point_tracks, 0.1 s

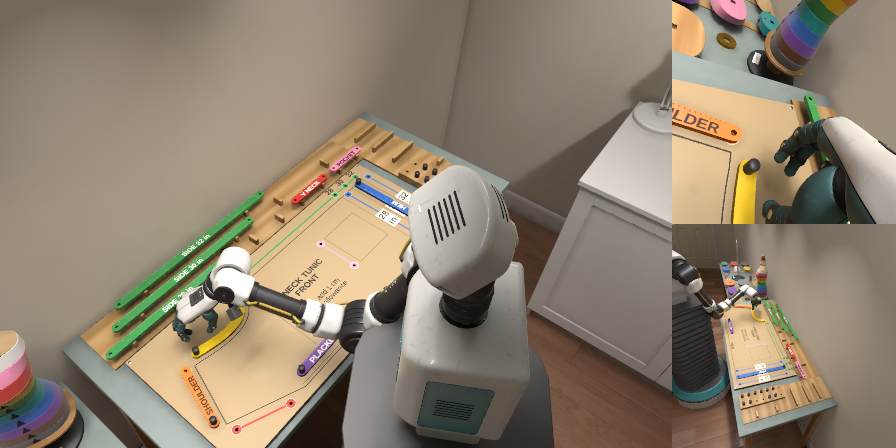R -326 256 1367, -3 67 74, -96 20 -22, 36, tips 15 24 124, 24 78 126, 6 71 125, -10 40 66, -21 39 60. Base. Camera 1248, 0 -66 -75
0: (190.7, 301.8, 1.278)
1: (210.3, 327.7, 1.373)
2: (186.7, 333.2, 1.361)
3: (0.015, 0.024, 0.124)
4: (0.024, 0.078, 0.126)
5: (0.006, 0.071, 0.125)
6: (-0.010, 0.040, 0.066)
7: (-0.021, 0.039, 0.060)
base: (0.000, 0.000, 0.000)

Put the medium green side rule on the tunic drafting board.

0: (188.3, 288.1, 1.298)
1: (207.3, 316.0, 1.391)
2: (185.1, 318.2, 1.385)
3: (0.015, 0.023, 0.124)
4: (0.024, 0.072, 0.126)
